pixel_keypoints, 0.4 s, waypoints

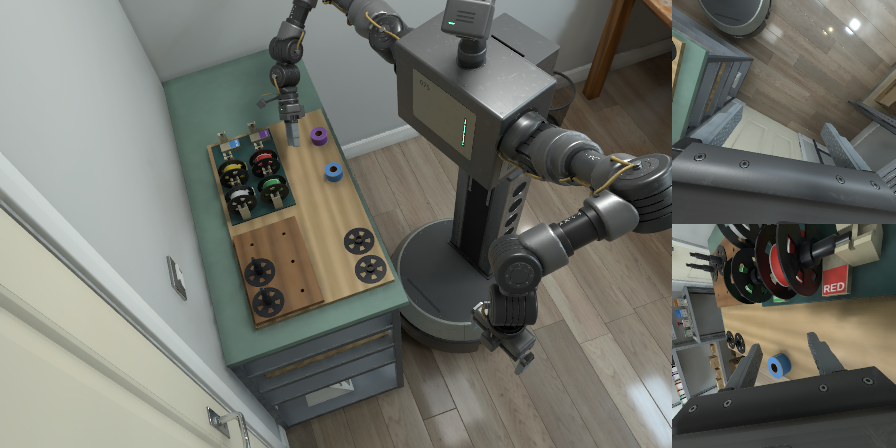R -135 -261 1826, 11 97 22, -30 -18 94, 63. L 324 246 1149, 12 53 84, 60 64 -48, 110. Base. Camera 1500, -12 -53 -84

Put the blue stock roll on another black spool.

R463323498480378500461381494 L667647500 B500500500
